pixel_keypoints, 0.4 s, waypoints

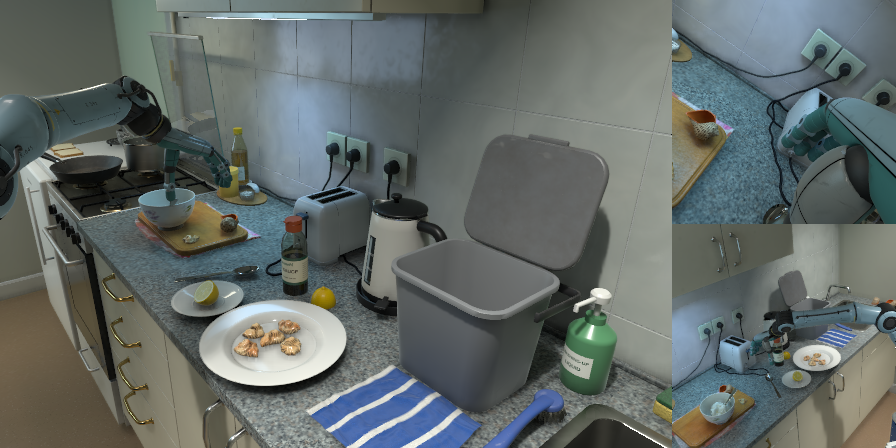R -330 -88 1220, 4 89 46, 77 -32 55, 105, tips 18 -6 148, 25 117 150, 5 117 149, -15 118 145, -33 118 125. Camera 599, 0 -93 -38

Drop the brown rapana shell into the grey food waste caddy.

R376400632367477626399445639t500500500i500500500m500500500r500500500l500501501
